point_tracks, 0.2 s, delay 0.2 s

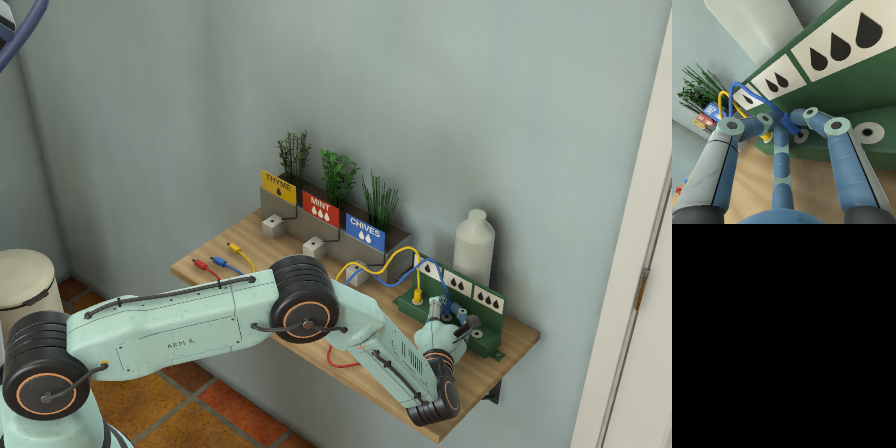R 207 158 1790, 18 -56 81, 36 80 48, 11, tips 0 -13 146, 15 9 147, -9 2 144. Base. Camera 1290, 0 -79 -62
0: (438.2, 348.3, 1.693)
1: (441.4, 300.1, 1.782)
2: (446.3, 312.2, 1.797)
3: (0.000, -0.013, 0.146)
4: (0.015, 0.009, 0.147)
5: (-0.009, 0.002, 0.144)
base: (0.000, 0.000, 0.000)

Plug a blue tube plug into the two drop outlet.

0: (437.7, 351.1, 1.698)
1: (441.7, 304.9, 1.790)
2: (444.9, 312.9, 1.800)
3: (0.000, -0.005, 0.142)
4: (-0.001, -0.001, 0.140)
5: (-0.001, 0.001, 0.140)
